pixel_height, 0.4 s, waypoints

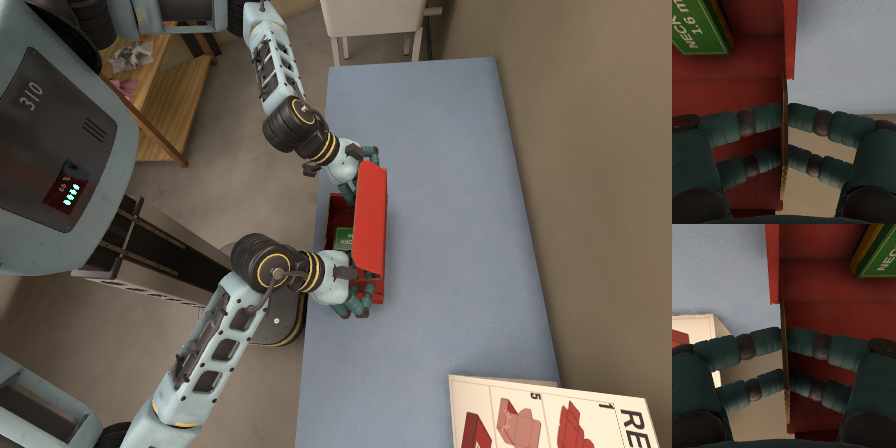R -7 551 113, 62 79 0, 5 -4 100, 0, tips 19 -6 108, 19 6 108, -19 7 108, -19 -5 107. L 15 551 320, 61 79 -8, 14 0 99, 0, tips 19 6 108, 19 -6 107, -19 -7 108, -19 5 108. Base. Camera 682, -11 91 39, 99 12 0

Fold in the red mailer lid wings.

R358284118499513464500t500510493i500484485m500483483r500514488 L366188118493487464501t500488491i500515486m500516485r500486486 B500500500
